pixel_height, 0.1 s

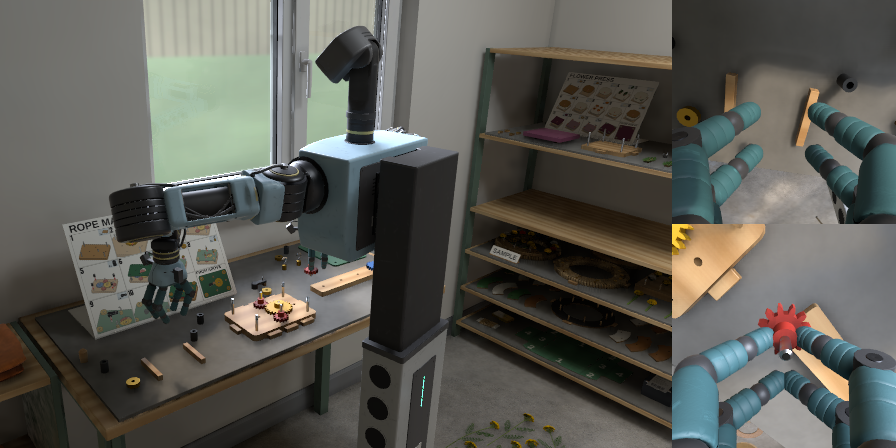R -25 709 1597, 1 100 0, -6 0 100, 12, tips 18 -13 130, 19 15 131, -19 5 128, -19 -5 128. L -366 692 1253, 0 100 0, 61 0 80, 33, tips 19 25 131, 19 -25 131, -19 -25 131, -19 25 131. Base. Camera 820, 1 34 94, 100 -4 0

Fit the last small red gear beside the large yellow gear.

R305277094499481501489t500516493i500475488m500485492r500515491 L169311128500500500501t500500500i500500500m500500500r500500500 B500500500
